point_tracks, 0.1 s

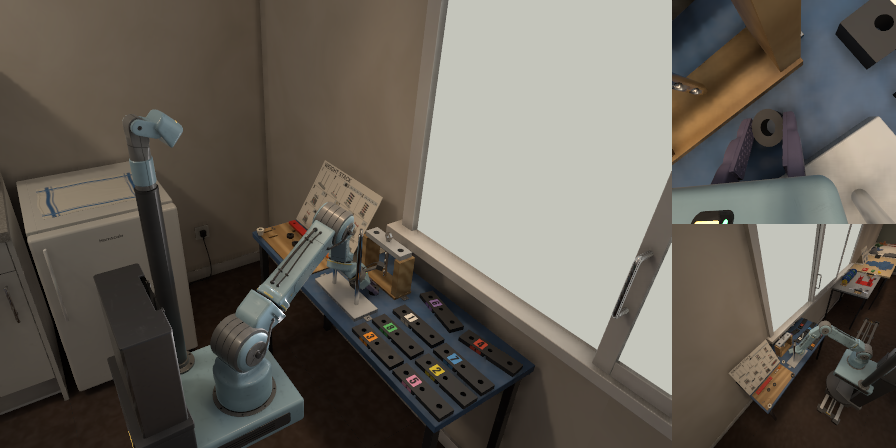R 140 241 1748, 65 61 44, 11 50 -86, 33. Base. Camera 1108, 3 -86 -50
0: (352.5, 270.8, 1.695)
1: (372.4, 285.3, 1.770)
2: (375.0, 294.3, 1.725)
base: (0.000, 0.000, 0.000)

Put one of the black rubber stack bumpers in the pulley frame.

0: (353.1, 263.3, 1.679)
1: (373.2, 278.6, 1.753)
2: (375.6, 286.6, 1.712)
